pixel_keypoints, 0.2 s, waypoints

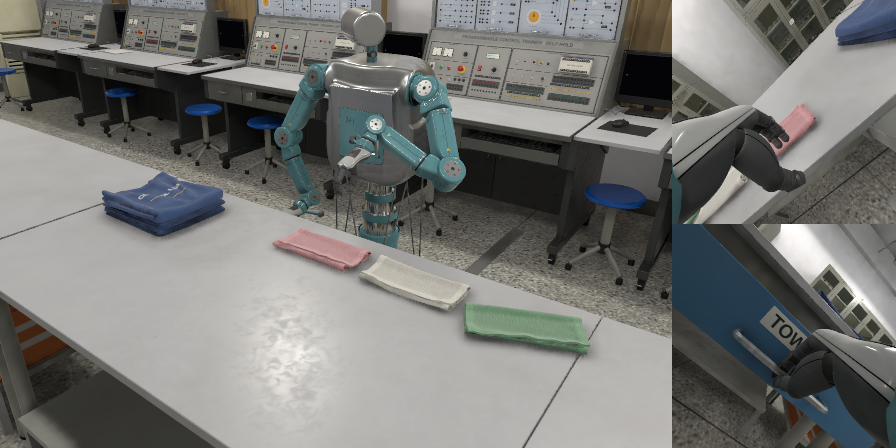R -220 45 2321, -37 92 -11, -48 -29 -83, 0, tips 15 43 123, 21 51 126, 3 44 123. L 29 -111 1837, -10 95 29, 62 -17 77, 50, tips 15 -14 124, 21 -79 125, 4 -79 126. Base. Camera 1598, 0 -91 -42

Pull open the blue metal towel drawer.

R458473505449514505446512505t504529484i497476487m502494496 L512392499513445498502449502t500500500i500500500m500500500 B500500500
